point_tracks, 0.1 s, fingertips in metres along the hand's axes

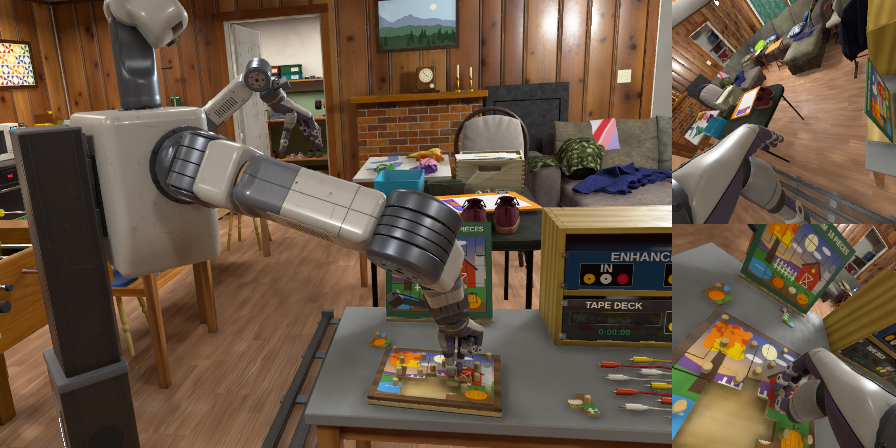R 235 287 1107, 6 97 24, 45 -24 86, 3, tips 15 37 125, 24 54 125, 6 55 125, -10 43 57, -22 42 52. L -97 -215 1522, 6 97 25, -82 19 -55, 96, tips 15 12 123, 21 -106 124, 4 -106 125, -13 -107 122, -28 -104 102. Base. Camera 611, -6 -97 -25
0: (451.7, 310.5, 1.078)
1: (451.0, 368.9, 1.097)
2: (453.9, 363.7, 1.116)
3 thumb: (0.015, 0.037, 0.125)
4 index: (0.024, 0.054, 0.125)
5 middle: (0.006, 0.055, 0.125)
6 ring: (-0.010, 0.043, 0.057)
7 little: (-0.022, 0.042, 0.052)
10: (296.6, 100.6, 1.492)
11: (281.6, 147.5, 1.490)
12: (317.4, 142.8, 1.553)
13 thumb: (0.015, 0.012, 0.123)
14 index: (0.021, -0.106, 0.124)
15 middle: (0.004, -0.106, 0.125)
16 ring: (-0.013, -0.107, 0.122)
17 little: (-0.028, -0.104, 0.102)
base: (0.000, 0.000, 0.000)

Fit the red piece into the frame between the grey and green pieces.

0: (451.1, 311.0, 1.078)
1: (451.3, 369.1, 1.098)
2: (453.8, 364.4, 1.116)
3 thumb: (0.016, 0.045, 0.122)
4 index: (0.023, 0.049, 0.124)
5 middle: (0.006, 0.051, 0.124)
10: (296.6, 100.6, 1.492)
11: (281.6, 147.5, 1.490)
12: (317.5, 142.8, 1.554)
